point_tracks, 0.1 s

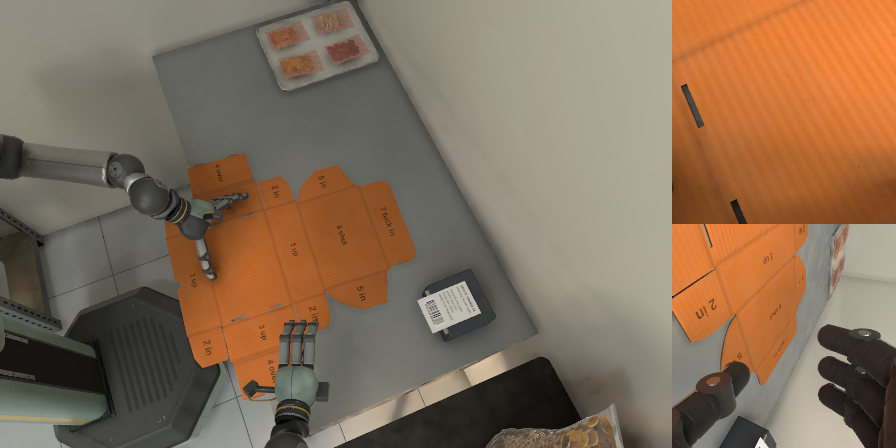R -59 221 1008, 9 -67 74, -13 -74 -66, 46, tips 0 -33 145, 23 31 146, 0 31 146, -23 31 146. L -254 31 1242, 56 38 74, -22 93 -30, 126, tips 0 103 124, 23 -102 129, 0 -102 129, -23 -103 128. Base. Camera 1929, 0 -37 -93
0: (295.4, 392.6, 0.920)
1: (307.3, 346.4, 1.030)
2: (301.5, 326.1, 0.987)
3: (0.000, -0.033, 0.145)
4: (0.023, 0.031, 0.146)
5: (0.000, 0.031, 0.146)
6: (-0.023, 0.031, 0.146)
10: (190.6, 216.8, 1.154)
11: (220.0, 265.1, 1.220)
12: (237.4, 208.2, 1.265)
13: (0.000, 0.103, 0.124)
14: (0.023, -0.102, 0.129)
15: (0.000, -0.102, 0.129)
16: (-0.023, -0.103, 0.128)
base: (0.000, 0.000, 0.000)

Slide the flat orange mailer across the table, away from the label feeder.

0: (296.0, 392.1, 0.921)
1: (307.9, 346.1, 1.031)
2: (302.1, 325.6, 0.988)
3: (0.000, -0.033, 0.144)
4: (0.023, 0.031, 0.147)
5: (0.000, 0.031, 0.147)
6: (-0.023, 0.031, 0.147)
10: (190.1, 218.0, 1.174)
11: (215.7, 266.9, 1.240)
12: (237.9, 211.9, 1.282)
13: (0.000, 0.099, 0.128)
16: (-0.023, -0.095, 0.134)
